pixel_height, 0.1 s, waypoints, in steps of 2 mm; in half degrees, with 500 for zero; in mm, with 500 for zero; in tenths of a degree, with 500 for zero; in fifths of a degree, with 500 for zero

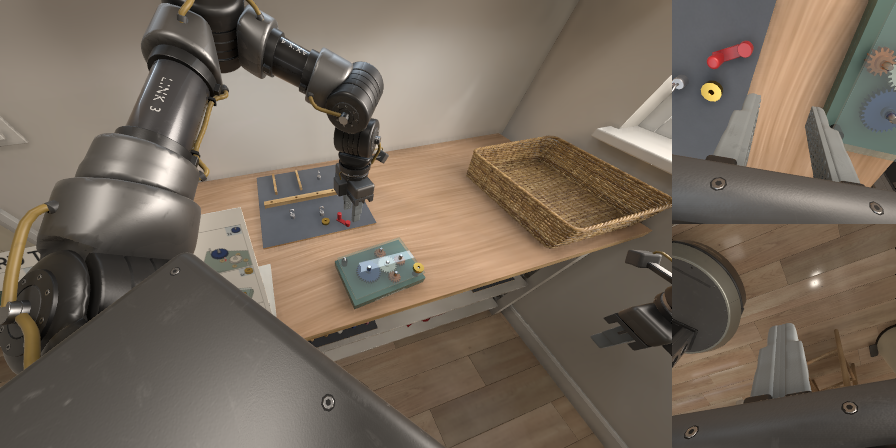R 472 430 105, 0 100 0, 99 0 17, 0. L 41 425 417, 0 100 -1, 40 -1 -92, 38. Base. Head 33 49. Camera 1390, 0 75 66, 100 0 0

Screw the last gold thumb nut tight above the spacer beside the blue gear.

R604339480 L341206482500474501500 B500500499
